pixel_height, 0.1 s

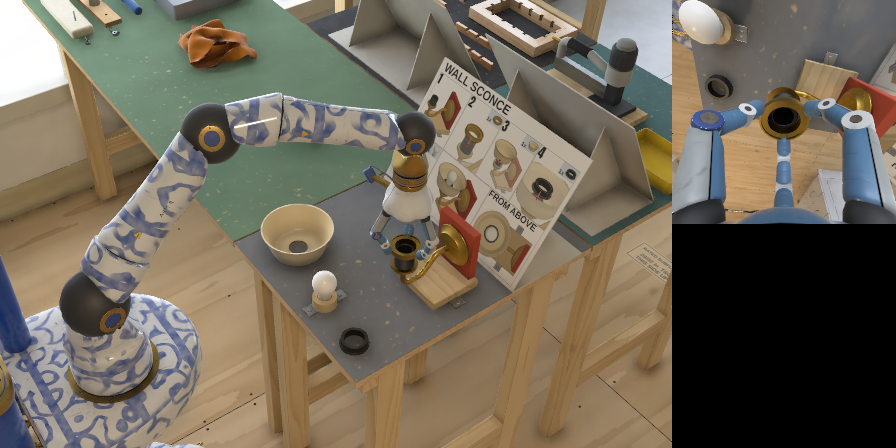R 124 1117 1134, 0 100 0, 96 0 30, 51, tips 0 -33 146, 29 17 146, -30 17 146. Base. Camera 1266, 0 69 73, 100 0 0

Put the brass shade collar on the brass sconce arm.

R404245143500500500485t500515495i483490493m518488493 B500500500
